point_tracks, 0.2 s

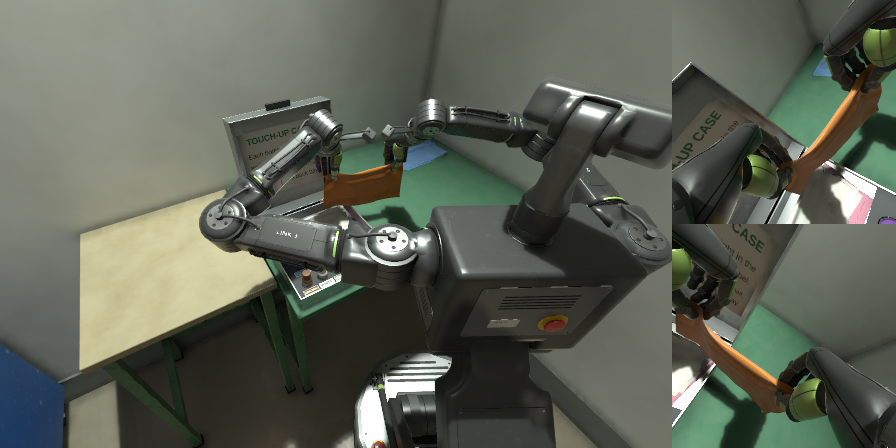R 168 -166 944, 0 74 68, -38 -62 68, 0, tips 16 43 122, 22 57 125, 4 58 125, -13 54 122, -28 55 110. L -4 -139 916, 2 73 68, -2 68 -73, 2, tips 16 -43 122, 20 -57 125, 4 -62 124, -12 -57 121, -28 -58 109. Base. Camera 1497, -1 -73 -68
0: (397.1, 128.7, 0.863)
1: (393.7, 168.4, 0.937)
2: (390.3, 165.0, 0.951)
3: (0.016, 0.043, 0.122)
4: (0.022, 0.057, 0.125)
5: (0.004, 0.058, 0.125)
6: (-0.013, 0.054, 0.122)
7: (-0.028, 0.055, 0.110)
10: (332.4, 136.2, 0.835)
11: (333.5, 176.8, 0.908)
12: (333.6, 172.4, 0.924)
13: (0.016, -0.043, 0.122)
14: (0.020, -0.057, 0.125)
15: (0.004, -0.062, 0.124)
16: (-0.012, -0.057, 0.121)
17: (-0.028, -0.058, 0.109)
base: (0.000, 0.000, 0.000)

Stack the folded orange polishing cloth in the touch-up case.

0: (397.0, 128.8, 0.862)
1: (393.7, 168.5, 0.936)
2: (390.2, 165.1, 0.950)
3: (0.016, 0.047, 0.121)
4: (0.021, 0.053, 0.124)
5: (0.004, 0.057, 0.124)
6: (-0.013, 0.053, 0.122)
7: (-0.028, 0.056, 0.110)
10: (332.3, 136.2, 0.834)
11: (333.4, 176.7, 0.908)
12: (333.5, 172.7, 0.923)
13: (0.016, -0.045, 0.121)
14: (0.020, -0.054, 0.124)
15: (0.004, -0.063, 0.124)
base: (-0.005, 0.000, 0.060)
